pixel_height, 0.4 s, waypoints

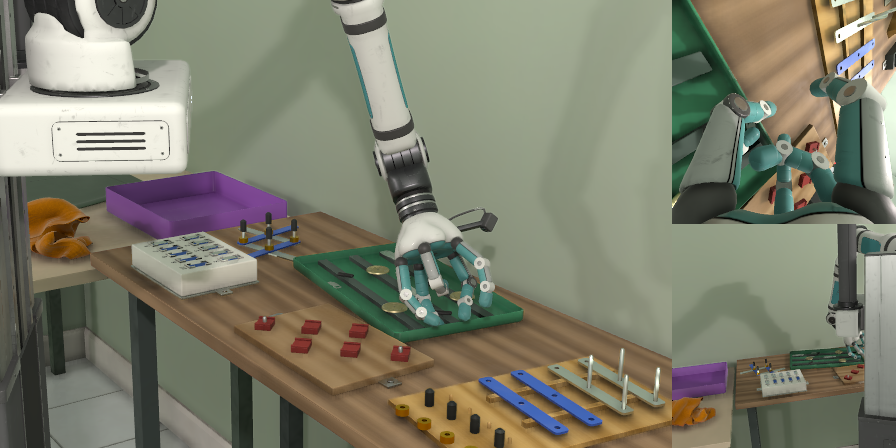R 169 589 1517, 26 79 -55, -78 -17 -61, 32, tips 0 -29 147, 56 -18 146, -12 -17 94, -13 18 147, -39 -13 147. Camera 634, 0 29 96, 100 -1 0

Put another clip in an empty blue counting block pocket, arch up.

R446311044500500500501t500500500i501500501m500500500r500501500l489496501
